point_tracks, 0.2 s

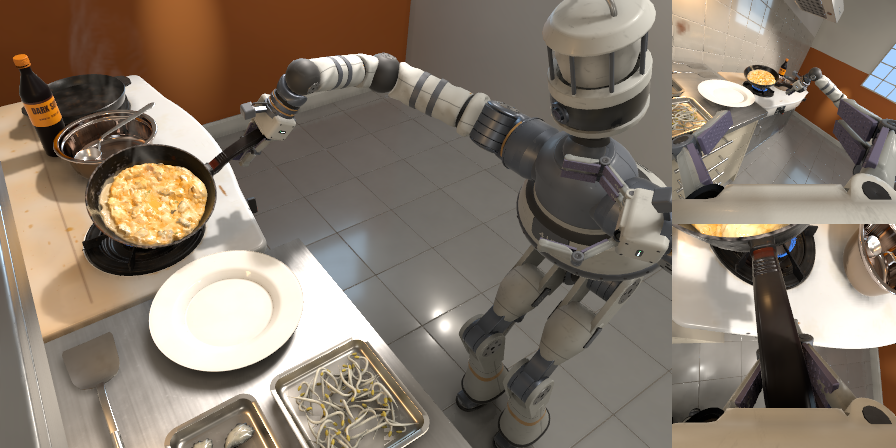R -200 -147 1126, -59 61 53, -47 -79 39, 6. L 306 -29 730, -88 -26 40, 40 -85 34, 120. Camera 737, 0 -74 -67
0: (272.5, 116.6, 1.062)
1: (246.2, 160.3, 1.121)
2: (241.5, 151.6, 1.131)
10: (644.3, 224.5, 0.682)
11: (562.4, 162.5, 0.753)
12: (536.5, 245.0, 0.706)

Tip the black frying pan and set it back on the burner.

0: (276.9, 115.7, 1.064)
1: (247.3, 157.6, 1.120)
2: (243.7, 150.7, 1.128)
10: (645.0, 224.6, 0.682)
11: (563.0, 162.6, 0.753)
12: (537.2, 245.2, 0.706)
